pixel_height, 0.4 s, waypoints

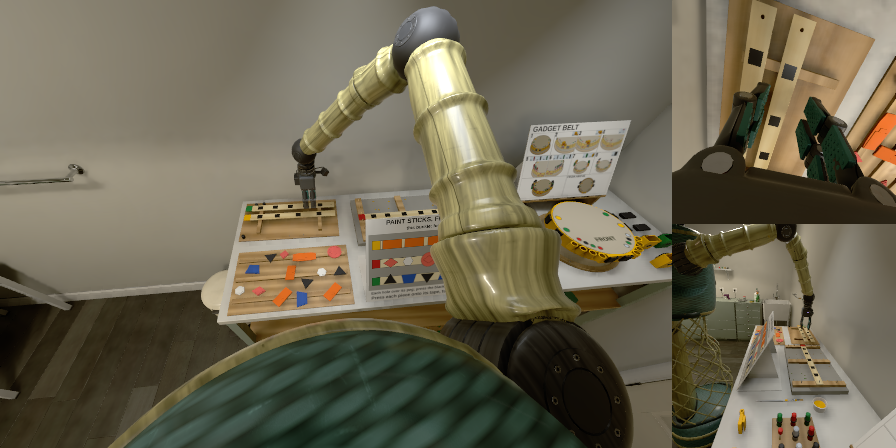R -109 707 729, 0 100 -1, 7 -1 -100, 44. Base. Head -27 50. Camera 817, 0 76 65, 100 0 0

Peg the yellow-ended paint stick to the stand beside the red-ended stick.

R310212036501500500500 B500500500
